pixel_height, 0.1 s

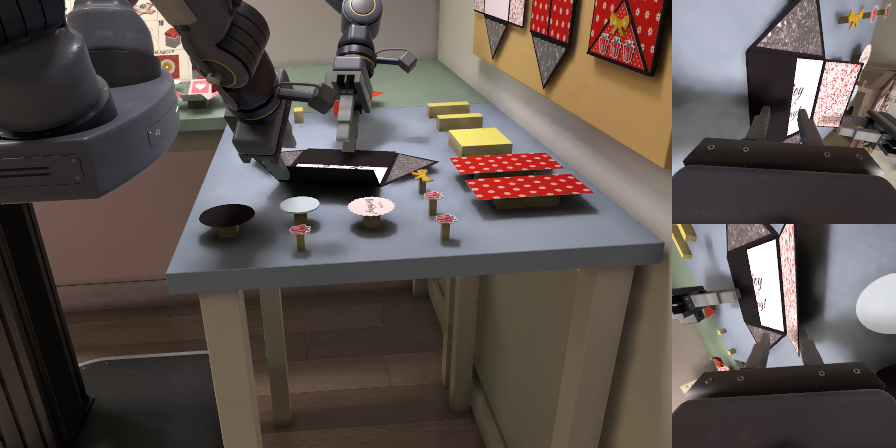R -82 258 768, 14 77 63, -18 64 -75, 40. L 6 282 907, -15 77 -62, -18 -64 -75, 40. Camera 313, -2 43 90, 100 4 0

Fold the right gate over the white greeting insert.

R287141068500500500500 L345141028500500500501
